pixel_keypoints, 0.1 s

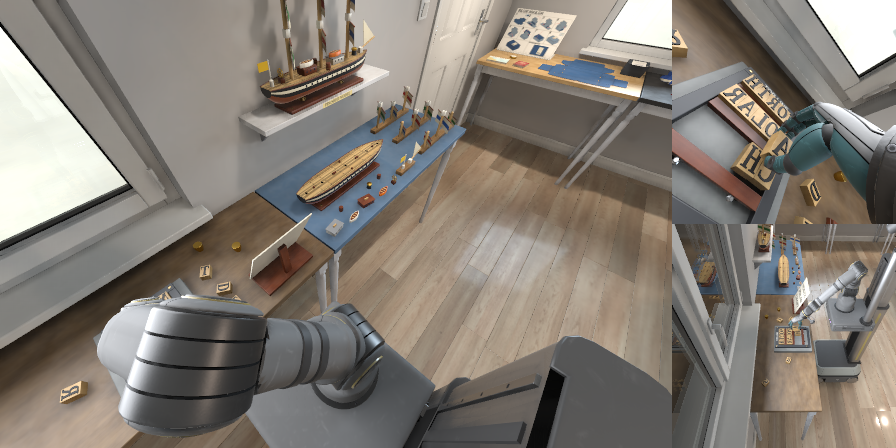R -409 238 608, 0 65 76, -74 -51 43, 34, tips 12 16 104, 18 62 105, 3 63 105. Base. Head -48 50. Camera 696, 0 -65 -76

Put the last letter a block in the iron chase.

R282646446320684458313665449t500511498i500494499m500497499 B500500500 E500500
